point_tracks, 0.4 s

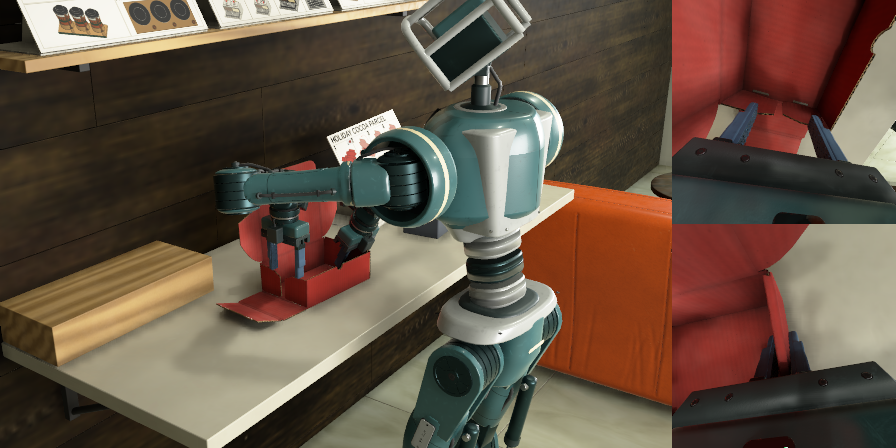R 17 94 2079, -37 71 60, 65 -26 71, 15. L -116 103 1897, 1 94 35, 77 22 -60, 71. Base. Camera 830, -1 -94 -34
0: (359.7, 226.6, 2.007)
1: (337.1, 261.8, 2.066)
2: (345.9, 257.8, 2.091)
10: (283.9, 219.0, 1.855)
11: (300.0, 272.1, 1.870)
12: (271.3, 262.4, 1.924)
base: (0.000, 0.000, 0.000)

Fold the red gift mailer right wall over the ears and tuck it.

0: (359.9, 234.2, 2.017)
1: (337.7, 269.0, 2.077)
2: (346.1, 265.1, 2.101)
10: (284.3, 222.1, 1.856)
11: (300.5, 275.2, 1.871)
12: (271.7, 265.4, 1.925)
